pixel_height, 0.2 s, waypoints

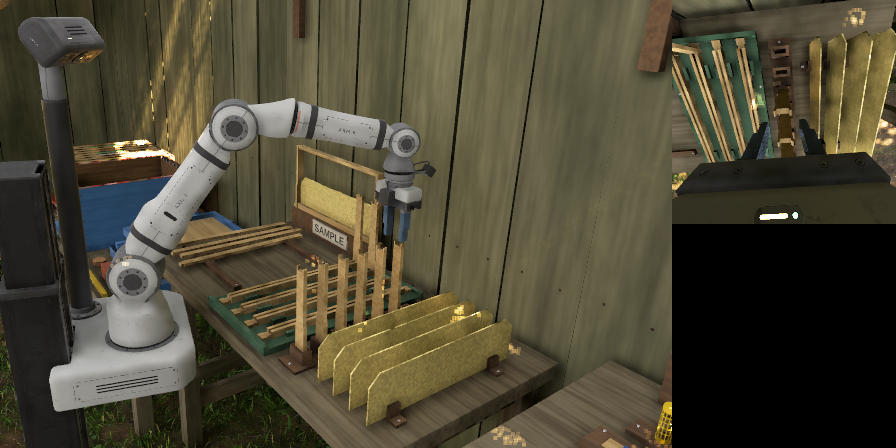R 158 483 1267, 0 100 0, 59 0 -81, 42. Base. Camera 748, 1 34 94, 100 -3 0

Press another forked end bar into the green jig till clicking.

R397246225500501500500 B500500500
